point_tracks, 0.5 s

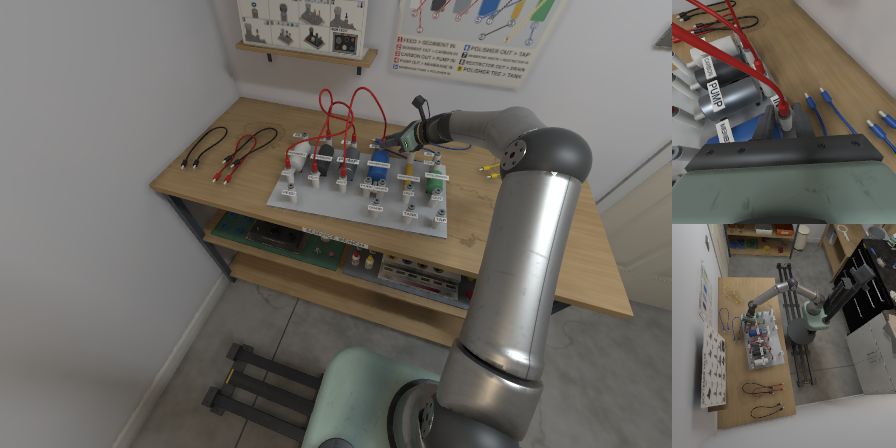R 164 -268 851, -65 -6 76, 61 -64 47, 27. Base. Camera 1423, 0 -59 -80
0: (418.5, 133.0, 0.760)
1: (381.7, 144.0, 0.840)
2: (389.2, 136.9, 0.862)
base: (0.000, 0.000, 0.000)

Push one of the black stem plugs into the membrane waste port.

0: (432.9, 128.5, 0.724)
1: (392.8, 140.7, 0.803)
2: (400.7, 132.9, 0.826)
